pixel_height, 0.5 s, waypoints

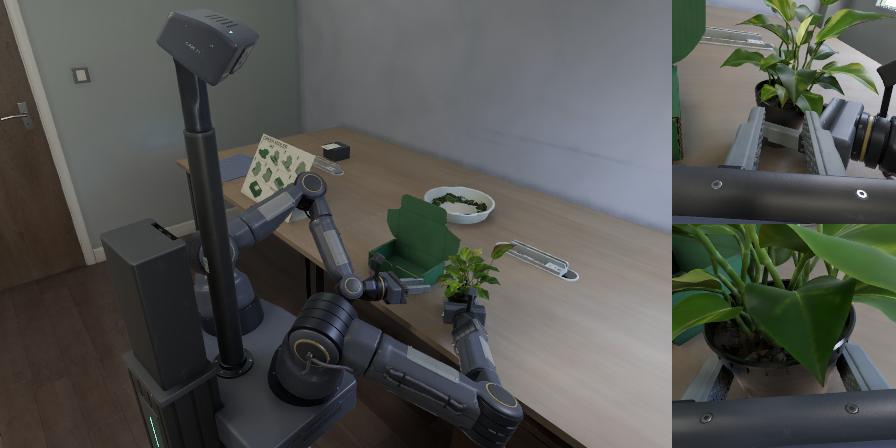R 371 811 1054, 16 24 96, 99 0 -17, 74. L 245 730 1017, 95 14 28, 30 -13 -95, 31. Base. Camera 848, 0 46 89, 100 0 0

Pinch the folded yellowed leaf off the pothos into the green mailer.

R458300033499499501496 L439283113500500500500 B500500500
